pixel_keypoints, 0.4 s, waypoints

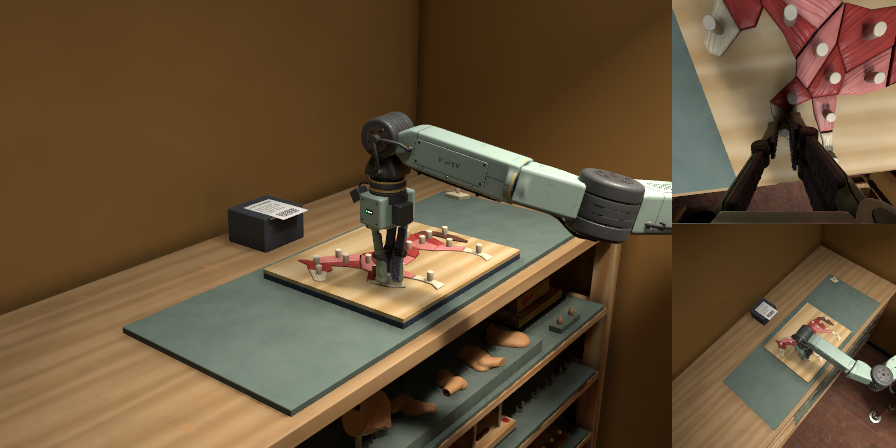R 90 83 1407, 1 94 34, 76 -23 61, 13. Base. Camera 617, 0 -94 -34

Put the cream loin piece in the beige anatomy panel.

R550471499541572498558562501 B500500500
